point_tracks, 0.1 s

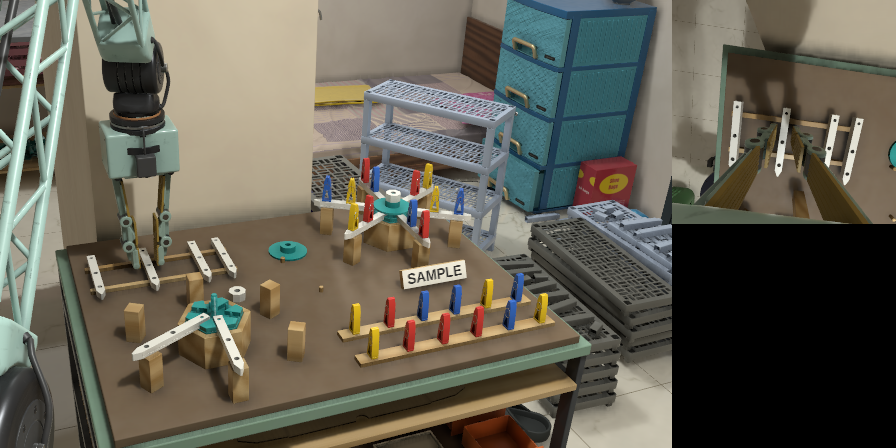R -340 49 1457, -4 89 44, 92 -14 36, 29. Base. Camera 1538, 5 -89 -45
0: (141.5, 189.5, 1.404)
1: (131.8, 252.6, 1.448)
2: (159.5, 248.5, 1.466)
base: (0.000, 0.000, 0.000)

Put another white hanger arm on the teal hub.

0: (141.6, 192.6, 1.404)
1: (140.3, 254.1, 1.455)
2: (151.5, 252.4, 1.462)
